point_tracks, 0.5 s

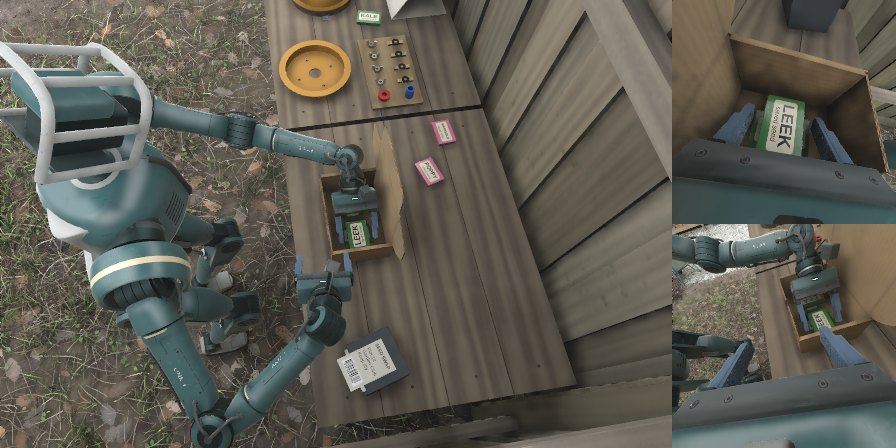R -29 83 1055, -5 -53 85, 100 -6 2, 95. L 59 31 1229, 12 96 27, -99 14 -7, 80. Base. Camera 1171, 0 -40 -92
0: (323.6, 294.2, 0.953)
1: (296.9, 260.9, 1.053)
2: (347.3, 258.0, 1.056)
10: (352.3, 190.5, 1.197)
11: (338.6, 237.4, 1.225)
12: (375.6, 232.0, 1.232)
base: (0.000, 0.000, 0.000)

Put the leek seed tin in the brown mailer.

0: (323.7, 294.3, 0.953)
1: (297.0, 261.0, 1.053)
2: (347.4, 258.1, 1.056)
10: (351.9, 180.9, 1.167)
11: (337.8, 229.1, 1.195)
12: (375.8, 223.7, 1.203)
